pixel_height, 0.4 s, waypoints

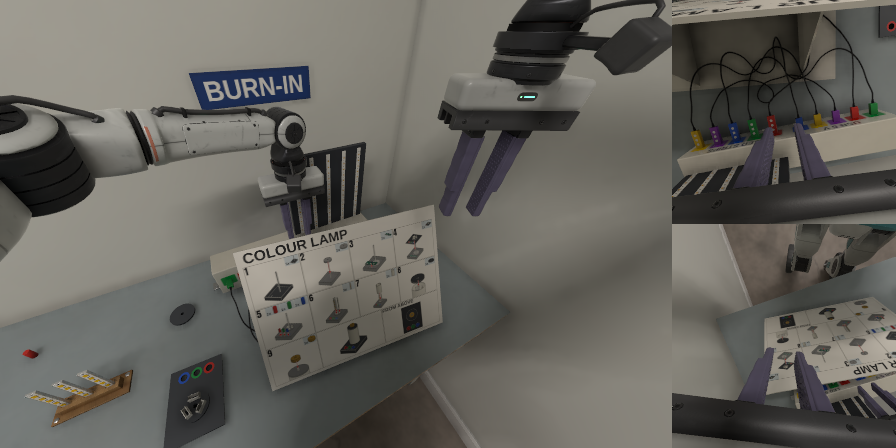R 190 204 275, -1 100 -1, -100 -1 0, 32. L -93 393 411, 0 100 0, -92 0 -40, 32. Base. Head 0 41. Camera 560, 0 66 75, 100 0 0

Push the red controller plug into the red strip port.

R460204356 L253216292499529500500
